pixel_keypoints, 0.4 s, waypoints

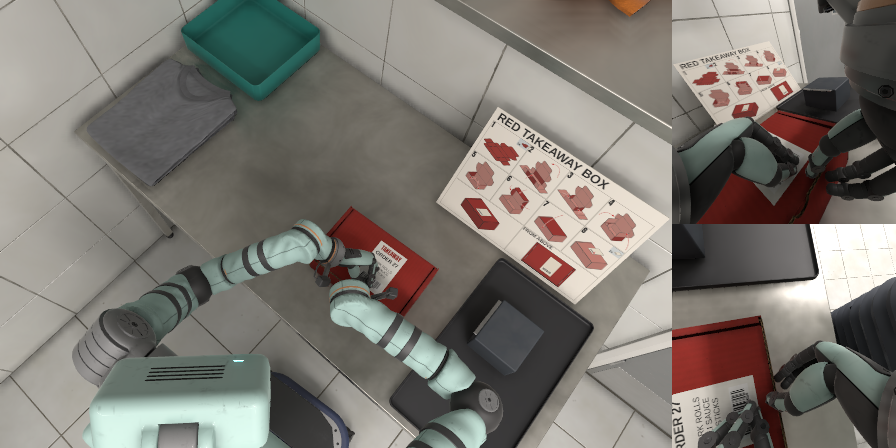R 62 173 1123, 14 -37 92, -2 92 38, 14, tips 13 26 104, 17 53 106, 3 53 105. L 74 133 1128, 26 74 62, -91 40 -9, 0, tips 11 -34 103, 19 -40 105, 3 -42 104. Base. Camera 1185, 1 -40 -92

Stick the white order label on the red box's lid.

R522659475529596473527630481t500487500i501514500m500513500 L519526490524587490537579491t500511501i501485502m500488501 B500500500
